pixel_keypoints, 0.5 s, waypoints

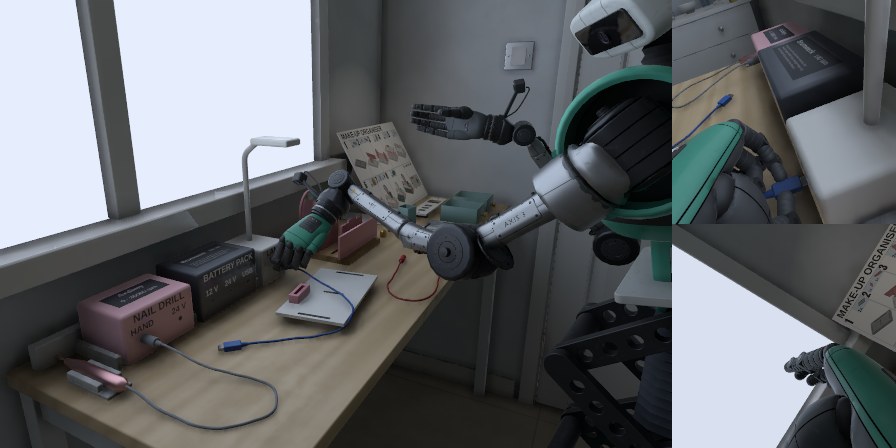R 215 -263 1110, -92 -6 -39, -36 -28 89, 96, tips 15 -12 123, 21 106 124, 4 106 125, -13 107 122, -28 104 102. L -113 99 1016, -37 86 35, 46 -16 87, 2, tips 17 -34 107, 18 -57 108, 7 -45 62, -10 -43 55, -22 -42 50. Base. Camera 417, -1 -96 -29

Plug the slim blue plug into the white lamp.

R633341500 L465495501447566498443569504t503478486i505522483m500500501r500500500l500500500 B500500500
